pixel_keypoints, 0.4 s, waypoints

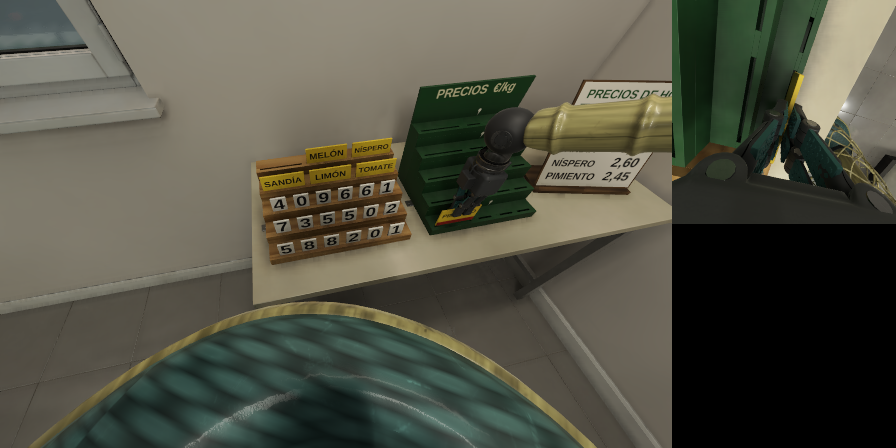R 339 -42 670, -1 61 80, 21 78 -59, 4. Base. Head 18 53. Camera 601, 0 -60 -80

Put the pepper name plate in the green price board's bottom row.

R643429516620476510623483517 B500500500 E500500
